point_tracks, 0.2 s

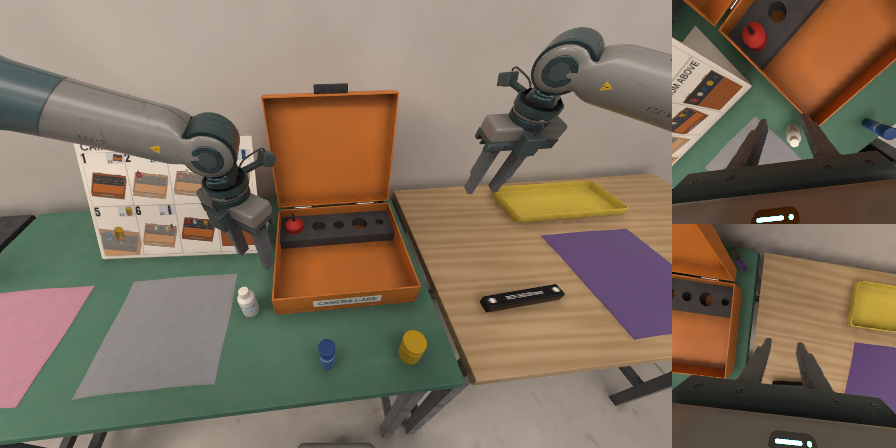R 327 -85 597, -2 57 82, 99 -7 7, 47. L -171 65 566, 1 68 73, 86 37 -36, 61. Base. Head 0 44. Camera 562, 0 -72 -69
0: (511.7, 140.5, 0.499)
1: (467.3, 185.9, 0.595)
2: (495.8, 184.0, 0.600)
10: (238.0, 213.9, 0.478)
11: (268.7, 262.1, 0.552)
12: (239.8, 246.3, 0.581)
base: (0.000, 0.000, 0.000)
head: (-0.001, 0.760)

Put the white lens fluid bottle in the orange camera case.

0: (511.7, 140.7, 0.499)
1: (467.3, 186.0, 0.595)
2: (495.8, 184.1, 0.600)
10: (224.3, 232.8, 0.453)
11: (254.3, 285.5, 0.519)
12: (230.1, 263.2, 0.557)
head: (-0.003, 0.758)
